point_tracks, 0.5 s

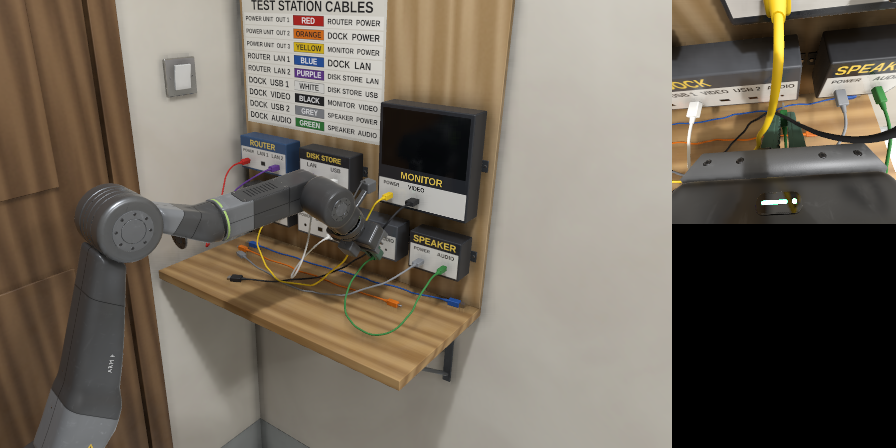R 82 61 1236, 43 45 78, 79 23 -57, 10. Base. Camera 1426, 0 -93 -37
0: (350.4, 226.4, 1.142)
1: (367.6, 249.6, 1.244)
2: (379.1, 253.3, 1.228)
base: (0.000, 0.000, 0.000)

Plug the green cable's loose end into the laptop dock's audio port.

0: (350.6, 225.8, 1.146)
1: (370.4, 249.4, 1.245)
2: (378.1, 251.8, 1.233)
